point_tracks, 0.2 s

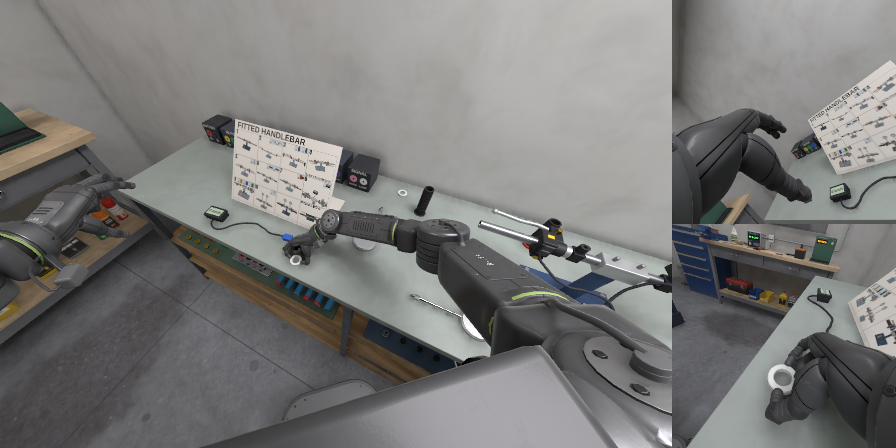R -131 122 727, -23 90 37, -89 -35 29, 20, tips 14 16 91, 15 61 92, 5 37 55, -8 33 49, -18 33 44. L -384 -26 405, 1 0 100, -2 100 0, 76, tips 12 5 104, 20 -84 105, 5 -83 106, -8 -34 56, -18 -32 50. Base. Head -14 50. Camera 637, 0 -64 -77
0: (301.0, 227.6, 0.682)
1: (299.8, 263.0, 0.722)
2: (289.3, 258.0, 0.733)
3: (0.014, 0.016, 0.091)
4: (0.015, 0.061, 0.092)
5: (0.005, 0.037, 0.055)
6: (-0.008, 0.033, 0.049)
7: (-0.018, 0.033, 0.044)
10: (32.9, 202.1, 0.285)
11: (122.3, 235.0, 0.405)
12: (123.7, 182.0, 0.406)
13: (0.012, 0.005, 0.104)
14: (0.020, -0.084, 0.105)
15: (0.005, -0.083, 0.106)
16: (-0.008, -0.034, 0.056)
17: (-0.018, -0.032, 0.050)
base: (0.000, 0.000, 0.000)
head: (-0.238, 0.872)

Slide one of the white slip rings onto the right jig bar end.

0: (300.3, 224.2, 0.670)
1: (297.1, 259.5, 0.711)
2: (290.4, 256.3, 0.718)
3: (0.014, 0.026, 0.088)
4: (0.016, 0.050, 0.088)
5: (0.005, 0.037, 0.054)
6: (-0.008, 0.034, 0.049)
10: (33.2, 202.0, 0.286)
11: (122.5, 234.9, 0.405)
12: (123.9, 182.0, 0.406)
14: (0.020, -0.083, 0.105)
17: (-0.018, -0.033, 0.050)
